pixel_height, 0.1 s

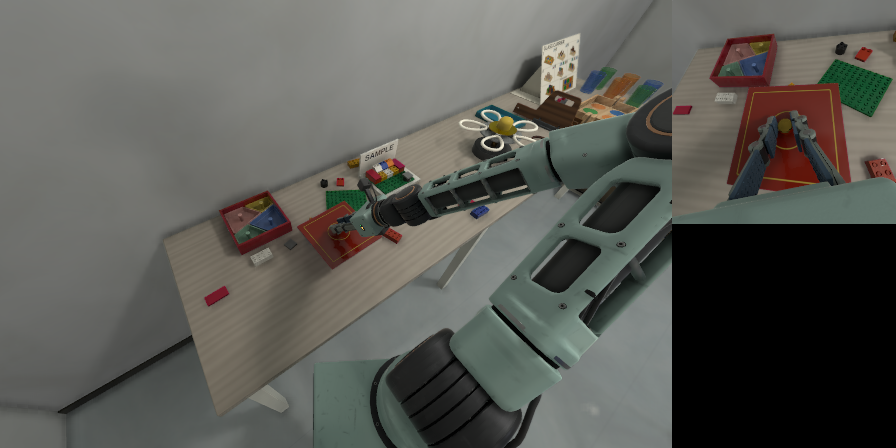R 11 595 490, -54 73 42, 61 0 79, 24. Base. Head -3 50. Camera 726, 0 77 64, 100 0 0

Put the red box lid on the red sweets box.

R322219135501501500476 B500500500
